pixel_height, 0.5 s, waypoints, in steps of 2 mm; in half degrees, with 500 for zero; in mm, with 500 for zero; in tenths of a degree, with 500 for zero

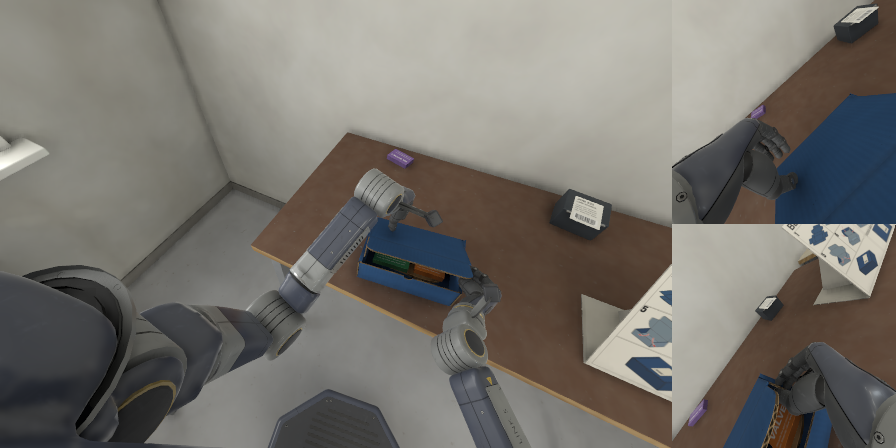R 307 576 316, -6 34 94, 97 24 -3, 2, tips 16 37 124, 21 53 125, 4 56 124, -12 56 121, -25 53 108. L 158 547 443, 4 100 6, -54 7 -84, 30, tips 15 -24 125, 21 -69 125, 4 -69 125, -13 -70 121, -27 -72 109. Base. Camera 1481, 0 78 62, 100 0 0

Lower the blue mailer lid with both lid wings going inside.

R465270452500500501530t499483499i500516500m500515501r500514501l496525500 L397219467t501500499i500501500m500500500l500500500 B500500500
